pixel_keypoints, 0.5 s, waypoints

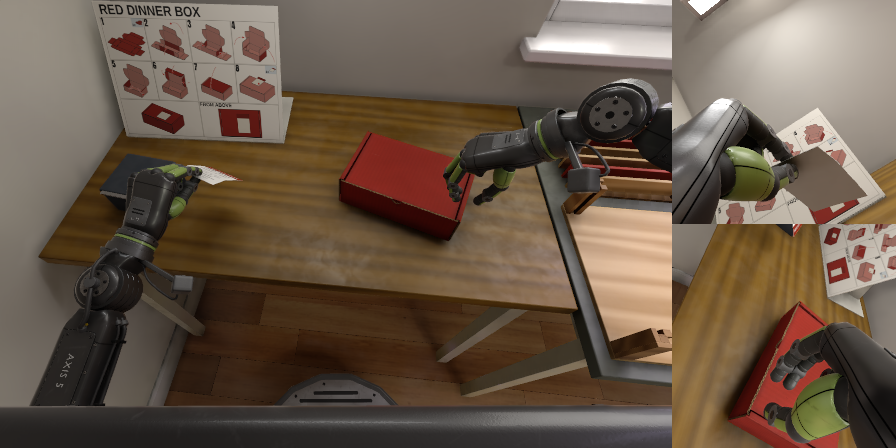R 228 -49 560, 1 55 84, -92 -33 22, 20, tips 15 29 125, 23 64 125, 6 65 125, -10 40 66, -22 39 59. L -252 -83 581, 24 -47 85, -12 85 51, 0, tips 16 -45 124, 18 -55 125, 7 -45 63, -10 -43 56, -22 -42 51. Base. Head 0 57. Camera 1408, 0 -54 -84

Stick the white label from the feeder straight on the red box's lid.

R659378499643463498617450500t500500500i501500500m500501500r500500499l501500500 L384452514423425513423405508t501490496i500513495m500500500r500500500l501501500 B500500500 E499497
